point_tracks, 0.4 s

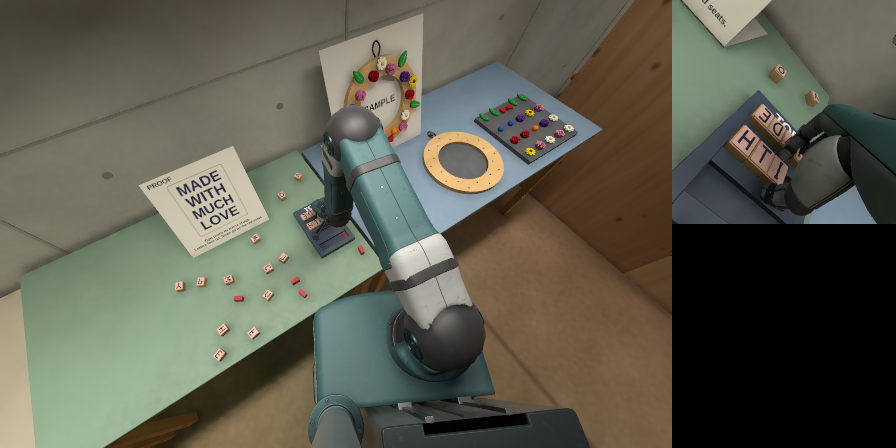R -50 -17 1046, 8 43 90, -52 -75 40, 17, tips 14 26 124, 16 71 126, 6 44 64. Base. Camera 945, 0 -49 -87
0: (317.1, 202.6, 0.938)
1: (324.0, 222.2, 1.039)
2: (319.0, 214.8, 1.053)
3: (0.014, 0.026, 0.124)
4: (0.016, 0.071, 0.126)
5: (0.006, 0.044, 0.064)
base: (0.000, 0.000, 0.000)

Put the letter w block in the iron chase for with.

0: (314.4, 198.7, 0.921)
1: (322.0, 219.8, 1.020)
2: (316.3, 211.7, 1.037)
3: (0.015, 0.022, 0.124)
4: (0.015, 0.072, 0.125)
5: (0.006, 0.043, 0.070)
